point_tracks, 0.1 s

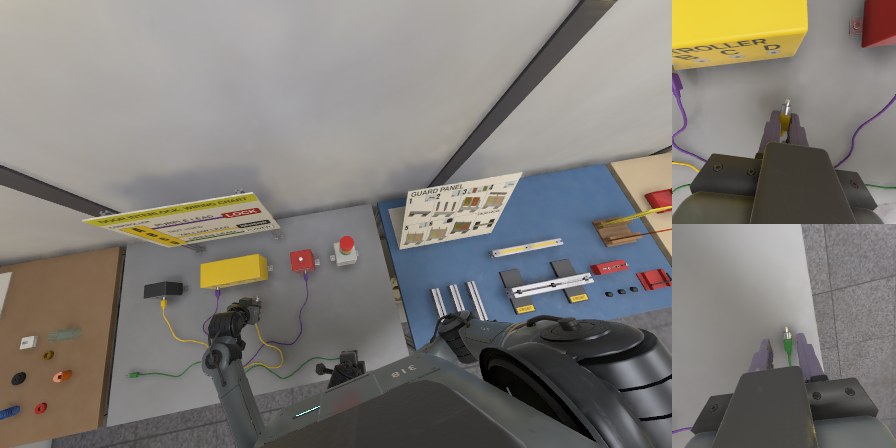R 67 479 789, 23 28 93, 13 94 -31, 36. L -297 299 824, 2 9 100, 99 11 -3, 14. Base. Camera 1761, 0 -31 -95
0: (348.0, 370.7, 0.677)
1: (352.7, 350.3, 0.797)
2: (355.2, 368.3, 0.780)
10: (239.7, 314.5, 0.704)
11: (258.9, 304.8, 0.823)
12: (249.8, 303.7, 0.824)
base: (0.000, 0.000, 0.000)

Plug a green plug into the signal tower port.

0: (345.7, 371.7, 0.682)
1: (351.2, 351.7, 0.802)
2: (352.9, 369.7, 0.785)
10: (230.9, 308.7, 0.720)
11: (248.1, 299.4, 0.839)
12: (242.7, 299.5, 0.839)
